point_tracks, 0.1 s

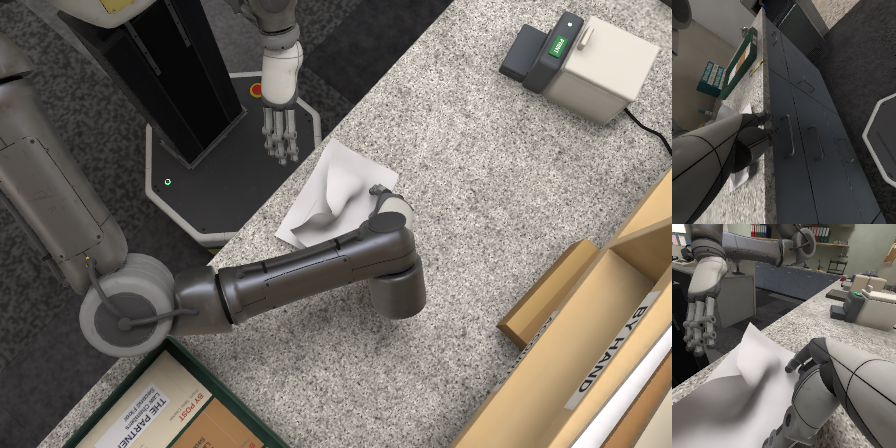R 44 -14 965, -39 1 92, 49 -85 22, 66, tips 9 -7 133, 17 103 136, 7 47 80, -11 43 72. L -68 -219 1015, 37 17 91, 26 -96 7, 39, tips 30 -104 101, 29 -155 105, 5 -165 110, -19 -156 105. Camera 953, -1 -23 -97
0: (393.6, 213.0, 0.855)
1: (348.4, 235.9, 0.956)
2: (371.7, 194.3, 0.974)
3: (0.009, -0.007, 0.133)
4: (0.017, 0.103, 0.136)
5: (0.007, 0.047, 0.080)
6: (-0.011, 0.043, 0.072)
10: (266.6, 77.3, 0.905)
11: (302.4, 88.8, 1.017)
12: (293.7, 119.3, 1.013)
13: (0.030, -0.104, 0.101)
14: (0.029, -0.155, 0.105)
15: (0.005, -0.165, 0.110)
16: (-0.019, -0.156, 0.105)

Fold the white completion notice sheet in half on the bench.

0: (393.4, 213.0, 0.856)
1: (348.4, 235.6, 0.957)
2: (371.2, 195.2, 0.976)
3: (0.010, -0.006, 0.133)
4: (0.016, 0.101, 0.137)
10: (256.4, 86.6, 0.898)
11: (289.7, 94.8, 1.013)
12: (285.7, 126.2, 1.007)
13: (0.030, -0.104, 0.102)
15: (0.004, -0.166, 0.111)
16: (-0.020, -0.157, 0.104)
